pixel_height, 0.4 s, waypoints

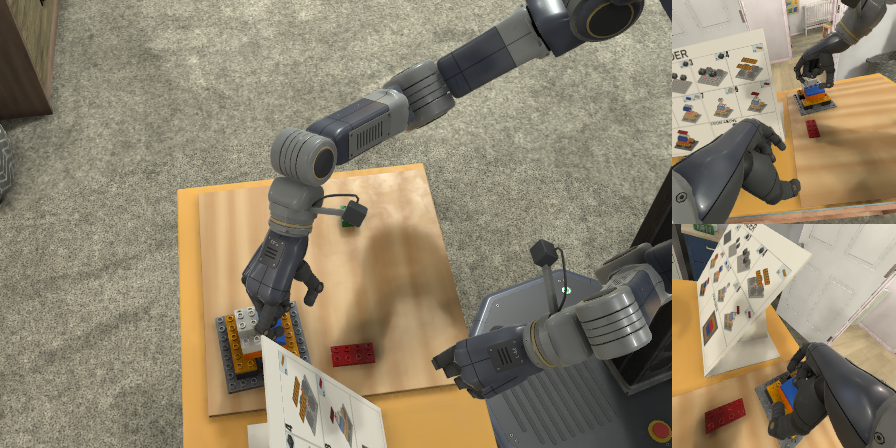R -60 995 553, 22 96 -20, -62 -2 -78, 31, tips 16 15 108, 16 79 108, 6 44 74, -10 41 66, -21 39 59. L 167 984 494, -16 91 39, 93 0 38, 31, tips 15 -15 125, 15 -79 125, 6 -44 74, -10 -40 67, -21 -39 60. Base. Camera 1103, 0 81 59, 100 0 0

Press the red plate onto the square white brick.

R316328090501467502496t500502498i500498499m500500501r500500501l500500501 L461354119500500500499t500500500m500500500r500500500l500500500 B500500500
